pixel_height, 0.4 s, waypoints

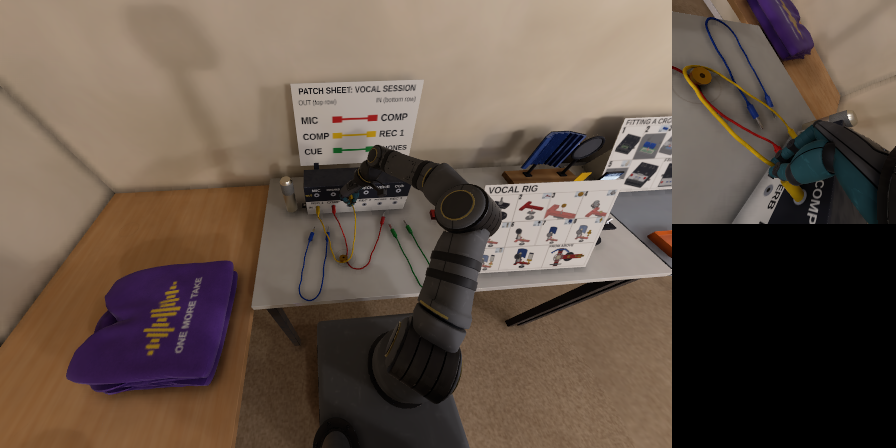R 53 594 559, 14 97 18, -98 15 -9, 0, tips 13 33 105, 18 41 105, 3 43 106. Base. Head -5 52. Camera 701, 0 79 62, 100 0 0

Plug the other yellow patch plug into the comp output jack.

R350201107501500500500t506541473i496473483m502484490 B500500500
